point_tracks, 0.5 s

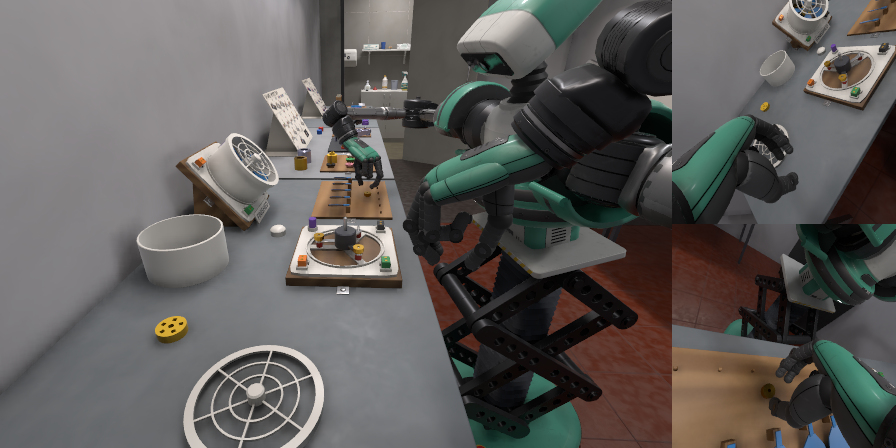R 94 -125 1024, 2 91 42, 82 23 -52, 27, tips 15 26 124, 23 68 125, 6 68 125, -10 41 66, -21 39 59. L 127 32 364, 2 90 44, 87 20 -44, 24, tips 15 -27 124, 24 -67 125, 6 -66 125, -10 -41 66, -21 -39 60. Camera 1237, -1 -90 -43
0: (367.1, 141.6, 0.973)
1: (359.4, 180.3, 1.036)
2: (373.0, 182.9, 1.011)
3: (0.015, 0.026, 0.124)
4: (0.023, 0.068, 0.125)
5: (0.006, 0.068, 0.125)
6: (-0.010, 0.041, 0.066)
7: (-0.021, 0.039, 0.059)
10: (470.8, 140.3, 0.311)
11: (474.6, 257.4, 0.354)
12: (432.5, 247.6, 0.374)
13: (0.015, -0.027, 0.124)
14: (0.024, -0.067, 0.125)
15: (0.006, -0.066, 0.125)
16: (-0.010, -0.041, 0.066)
17: (-0.021, -0.039, 0.060)

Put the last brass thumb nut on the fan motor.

0: (367.4, 152.0, 0.986)
1: (360.0, 189.6, 1.048)
2: (372.7, 192.2, 1.026)
3: (0.015, 0.029, 0.124)
4: (0.023, 0.067, 0.125)
5: (0.006, 0.065, 0.125)
6: (-0.010, 0.041, 0.065)
7: (-0.021, 0.039, 0.060)
10: (470.8, 140.3, 0.311)
11: (474.8, 257.5, 0.354)
12: (432.4, 247.6, 0.374)
15: (0.006, -0.067, 0.125)
